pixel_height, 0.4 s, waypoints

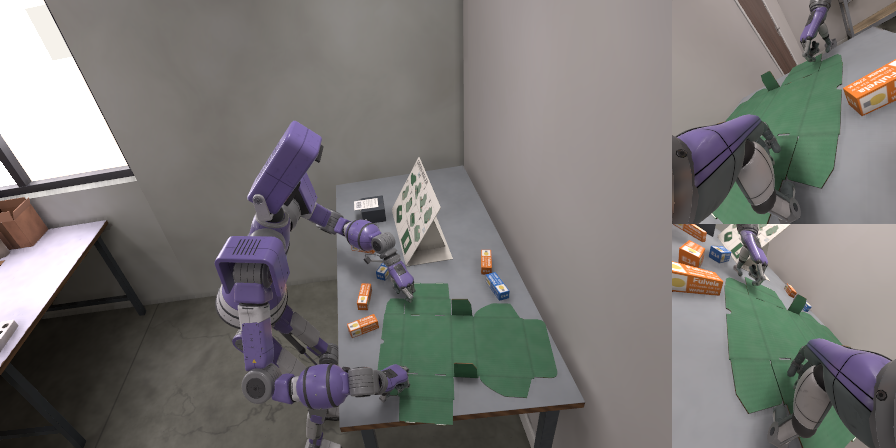R -27 1209 790, 7 100 5, 77 -9 63, 30, tips 16 16 107, 16 77 107, 6 43 74, -10 40 66. L 44 1210 1167, 4 100 -8, -48 9 87, 30, tips 16 -16 107, 16 -78 108, 6 -44 74, -10 -40 66. Base. Camera 1226, -10 58 81, 98 17 0

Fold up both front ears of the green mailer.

R395390012500500500499t499500500i500500500m500500499r500500499 L403298011500500500499t499500500i500500500m500500500r500500500 B500500500
